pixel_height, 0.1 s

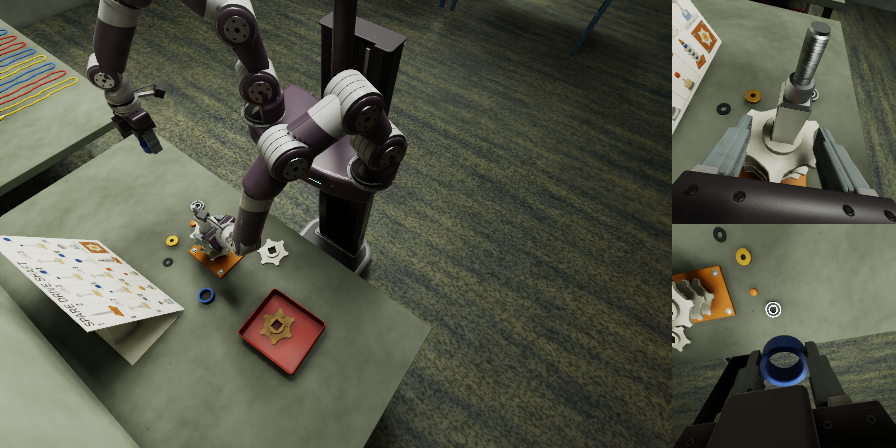R -508 687 675, 0 100 -1, -80 1 60, 47. L -343 828 479, -66 57 48, 59 0 81, 68. Base. Camera 1001, 4 85 52, 100 -4 0

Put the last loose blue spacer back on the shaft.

R149143315500500500490 L214233184500499500505 B500500500
